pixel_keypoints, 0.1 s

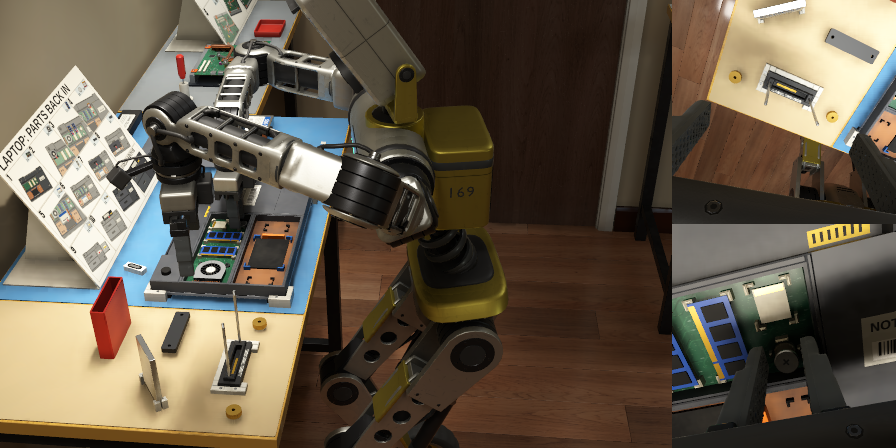R -197 -13 1860, 4 84 55, 12 -55 83, 27. L -218 30 1392, 3 83 55, -6 -55 83, 110. Base. Camera 1054, -3 -83 -55

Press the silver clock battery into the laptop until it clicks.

R398409499401497499406478499 L343425500 B500500500
